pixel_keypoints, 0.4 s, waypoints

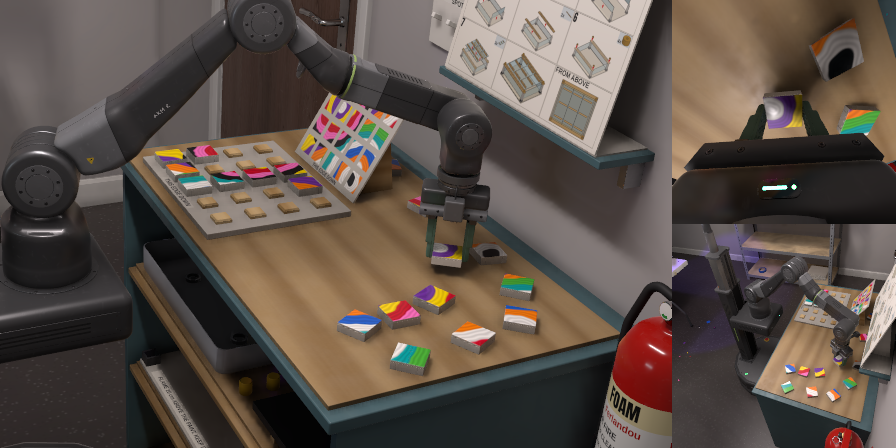R 189 46 1854, -8 89 45, 99 13 -8, 49. Base. Camera 905, 7 -89 -45

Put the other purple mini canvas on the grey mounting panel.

R585394517560485518594495515
